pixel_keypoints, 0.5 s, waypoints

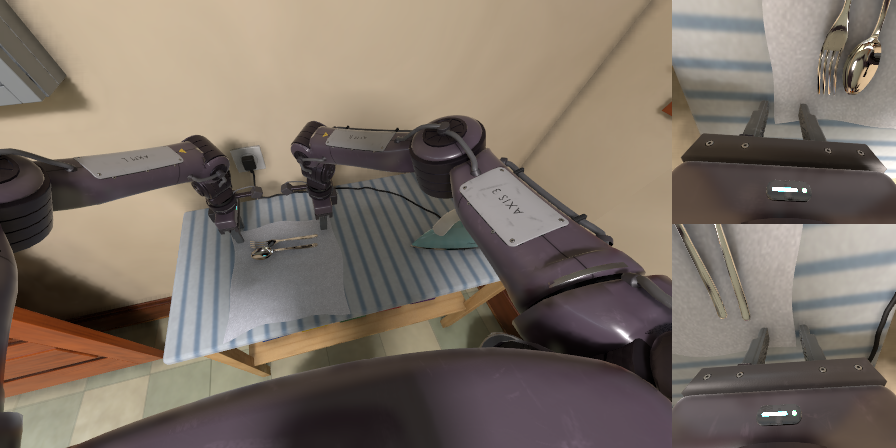R -43 -14 768, 0 60 80, -20 -79 58, 42. L -284 24 735, 0 60 80, 20 79 -58, 42. Base. Camera 630, 0 -58 -81

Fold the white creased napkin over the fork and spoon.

R483453505 L390473504403525503404500503 B500500500
